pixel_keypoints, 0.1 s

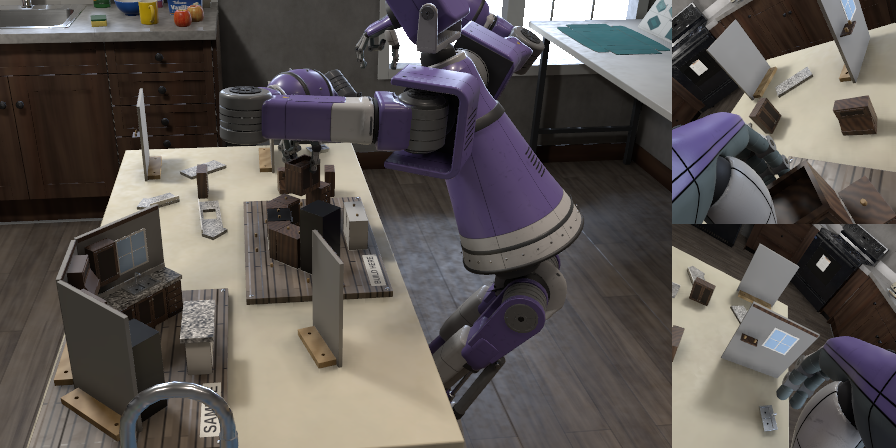R 110 -419 2072, -1 90 45, -98 -10 17, 63, tips 15 7 124, 23 86 125, 6 85 125, -10 40 66. L -77 -137 1807, -1 89 45, 79 28 -54, 42, tips 16 -17 125, 24 -73 126, 7 -73 125, -10 -43 55. Base. Camera 831, 1 -90 -44

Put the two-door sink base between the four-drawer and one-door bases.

R542191500559261500524258500t500500500i500500500m500500500r500500500 L465337501474416503457408499t501477495i499511497m499511496r500500500
